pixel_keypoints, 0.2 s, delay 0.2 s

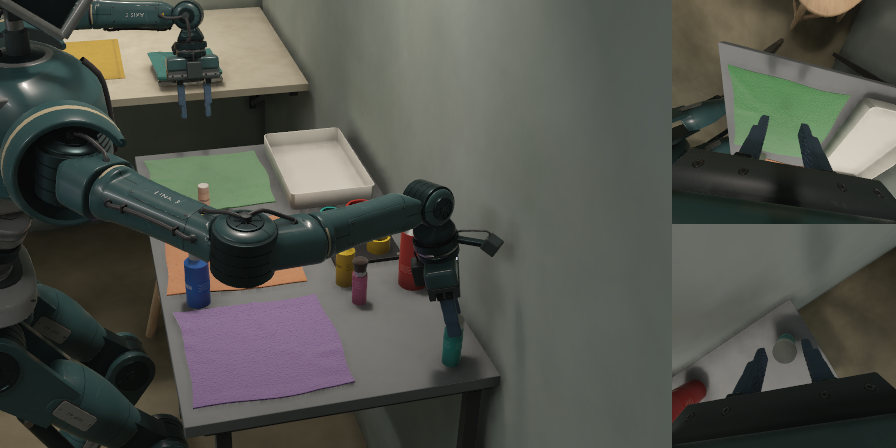R 184 148 1461, 24 86 46, -9 49 -87, 48. L -308 -247 2052, 4 96 27, 97 -11 24, 42. Base. Camera 947, 2 -86 -50

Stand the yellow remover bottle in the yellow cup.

R601552504615628503616667504 L356249500 B500500500
